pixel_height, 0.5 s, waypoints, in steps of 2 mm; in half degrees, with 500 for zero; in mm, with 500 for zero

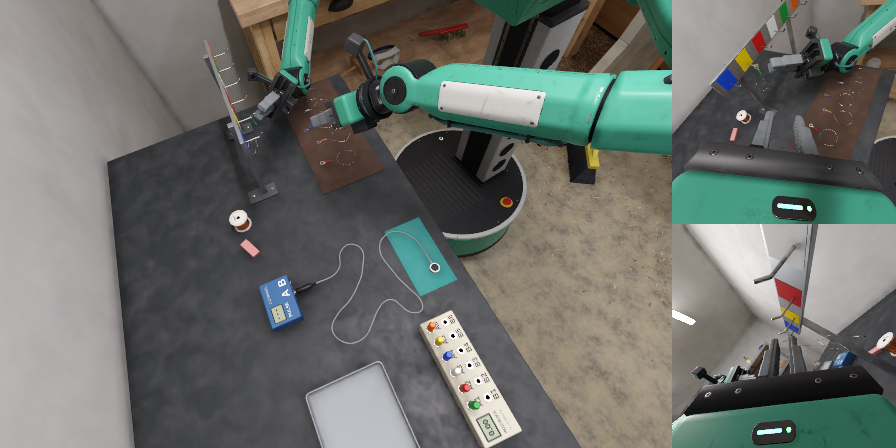R -225 537 578, -19 -42 -89, -62 75 -23, 14. L -82 506 509, -73 59 35, 63 39 67, 30. Camera 1560, -10 88 47, 99 11 0

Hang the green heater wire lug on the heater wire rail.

R261109511500500500500 L323117527500499499500
